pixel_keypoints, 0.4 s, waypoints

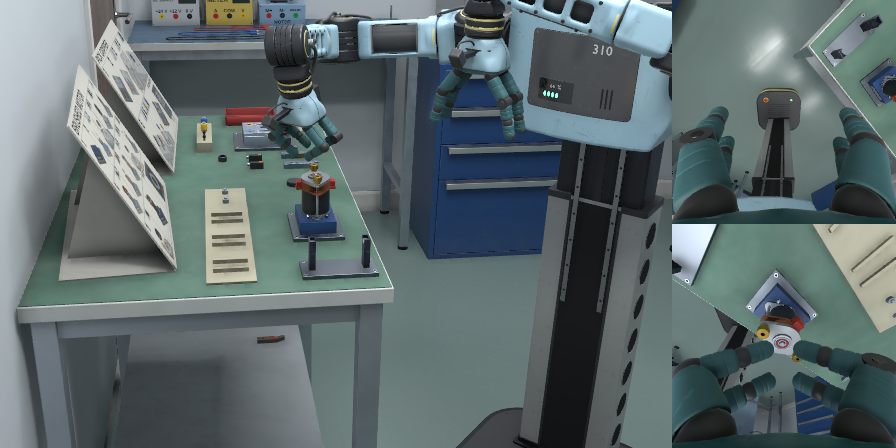R -49 -121 1569, 14 81 57, -80 -25 55, 16, tips 18 -16 109, 19 16 109, -19 16 109, -19 -16 109. L 222 -163 1356, -1 92 40, -80 -25 55, 112, tips 19 66 131, 19 -66 131, -19 -66 131, -19 66 131. Base. Camera 657, 2 -92 -40

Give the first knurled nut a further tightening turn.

R475315492481399506460402485t500500500i500500500m500500500r500500500 L645231500603334500676357500 B500500500
